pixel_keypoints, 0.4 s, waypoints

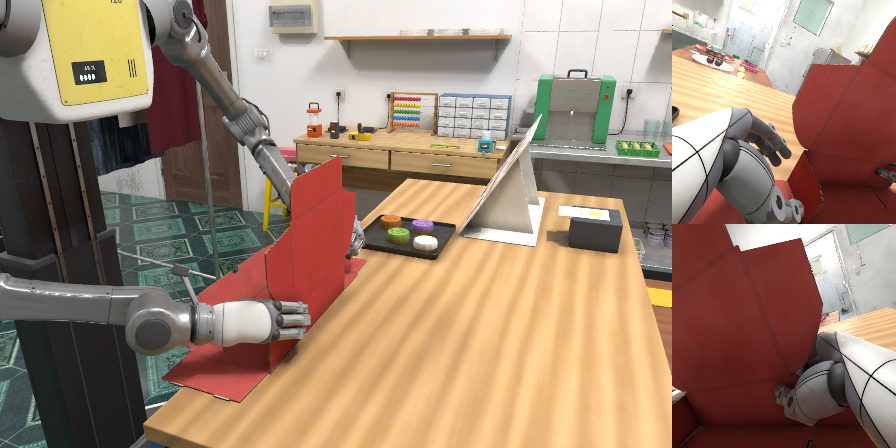R -78 158 899, 51 16 84, 86 -10 -50, 0, tips 21 60 127, 24 73 135, 7 69 135, -12 66 131. L -10 49 1126, -25 77 -58, -94 -5 34, 50, tips 13 -18 134, 25 -84 135, 7 -83 135, -11 -85 131. Base. Camera 1366, -1 -94 -35

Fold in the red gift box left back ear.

R409638506449639506458639506t501515491i498480494m499490496r500496499 L475441501455513520483510519t500501500i500500500m500500499r500500500 B500500500
